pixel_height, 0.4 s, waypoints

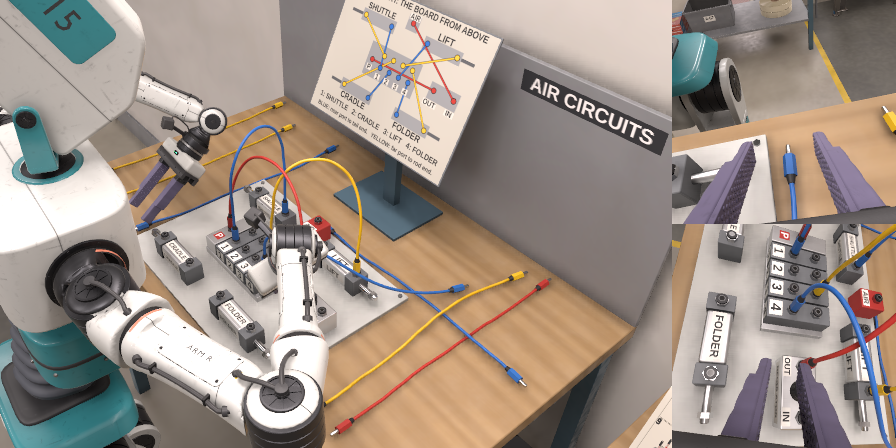R -95 867 882, -13 82 55, 81 -23 53, 27. L -439 953 1200, -64 63 -45, -57 0 82, 62. Base. Camera 1000, 0 64 77, 100 0 0

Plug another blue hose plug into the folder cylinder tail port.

R339288122477475459500 L141208047
